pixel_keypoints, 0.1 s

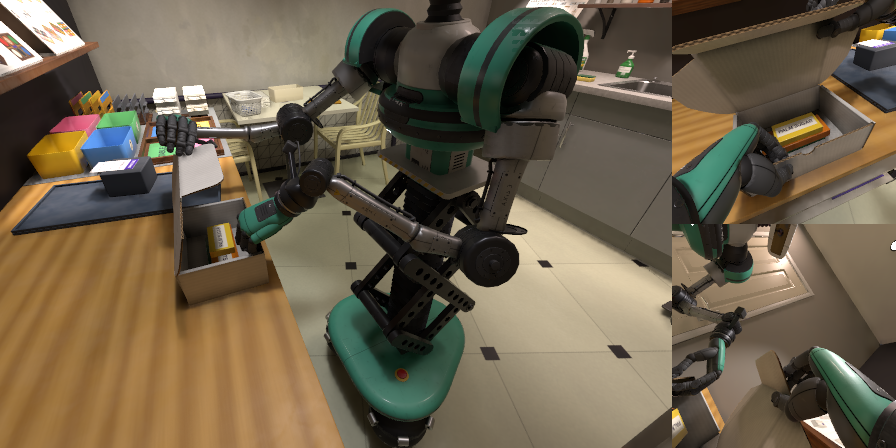R -317 -139 649, 24 80 -55, 55 -58 -61, 13, tips 19 37 124, 20 70 127, 4 60 125, -12 60 122, -27 61 109. L -169 30 677, -18 53 83, 92 -20 33, 0, tips 17 -44 121, 19 -55 124, 4 -56 124, -12 -56 122, -28 -56 109. Base. Camera 1291, 0 -82 -57

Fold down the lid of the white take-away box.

R346347497346413507349388490t491481501i501489496m500506500r500505500l500505500 L419476505426522504417526504t498475486i501518491m500506497r500504498l499502500 B500500500
